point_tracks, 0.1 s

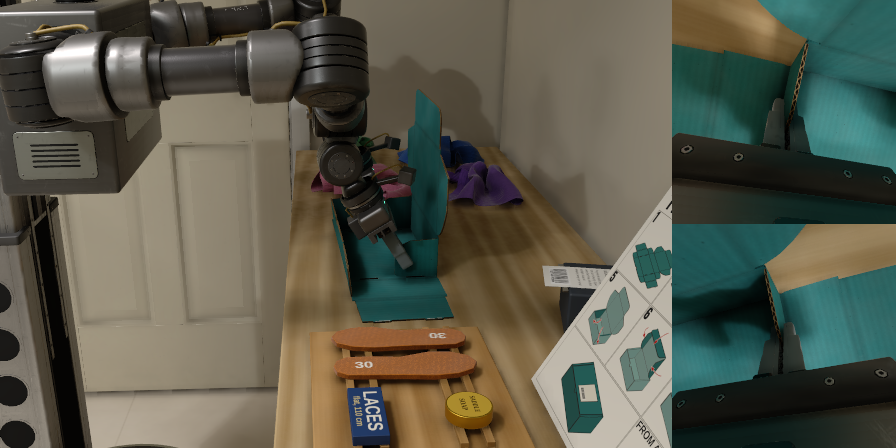R 117 61 1306, 53 79 31, 4 34 -94, 2. L 99 -7 1533, 45 83 34, 8 34 -94, 2. Base. Camera 538, -1 -94 -34
0: (366.7, 202.7, 1.269)
1: (402.5, 256.1, 1.316)
2: (404.0, 261.0, 1.296)
10: (358.2, 168.4, 1.492)
11: (385.1, 221.2, 1.522)
12: (383.6, 217.5, 1.543)
base: (0.000, 0.000, 0.000)

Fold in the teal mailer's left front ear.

0: (367.5, 203.2, 1.270)
1: (402.6, 255.1, 1.323)
2: (405.2, 263.2, 1.289)
10: (358.1, 171.1, 1.494)
11: (385.6, 223.2, 1.525)
12: (384.2, 219.9, 1.544)
